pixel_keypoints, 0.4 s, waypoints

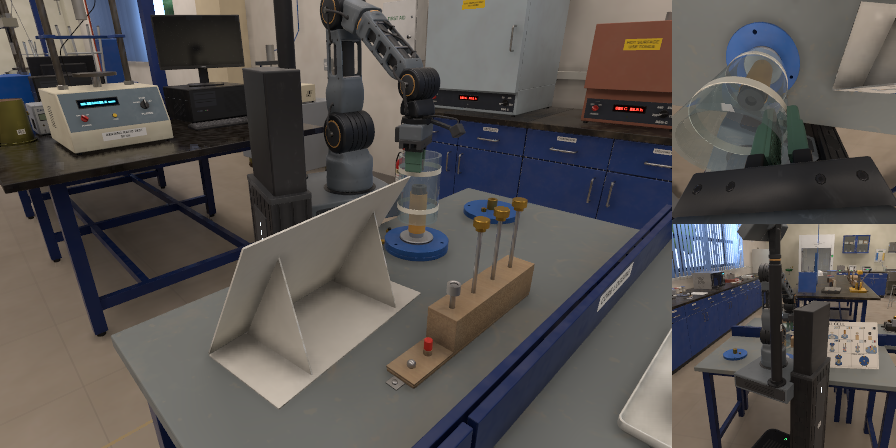R 190 -140 1008, 2 92 39, -45 35 -82, 11. Base. Camera 1334, -3 -92 -39

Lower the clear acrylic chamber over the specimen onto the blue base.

R579363516578435512575438521 B500500500
